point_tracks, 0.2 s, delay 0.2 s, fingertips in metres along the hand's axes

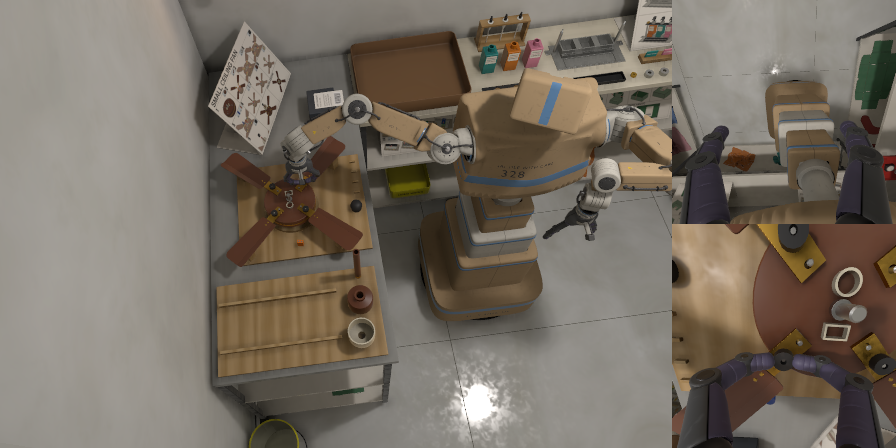R -119 -148 1958, 7 46 89, -99 16 -1, 17, tips 0 -18 130, 0 16 131. L 744 28 1734, 7 45 89, -99 13 1, 126, tips 0 75 146, 0 -74 147. Base. Camera 1754, -7 -45 -89
0: (297.7, 163.5, 1.852)
1: (307.0, 181.1, 1.958)
2: (296.8, 182.7, 1.958)
3 thumb: (0.000, -0.018, 0.130)
4 index: (0.000, 0.016, 0.131)
10: (581.5, 214.3, 1.627)
11: (546.0, 234.8, 1.734)
12: (591.7, 229.0, 1.733)
13 thumb: (0.000, 0.075, 0.146)
14 index: (0.000, -0.074, 0.147)
base: (0.000, 0.000, 0.000)

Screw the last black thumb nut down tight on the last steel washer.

0: (297.6, 163.2, 1.850)
1: (307.2, 177.5, 1.963)
2: (296.5, 185.7, 1.950)
3 thumb: (0.000, -0.023, 0.130)
4 index: (0.000, 0.023, 0.130)
10: (581.5, 214.3, 1.627)
11: (545.9, 234.8, 1.734)
12: (591.6, 229.0, 1.733)
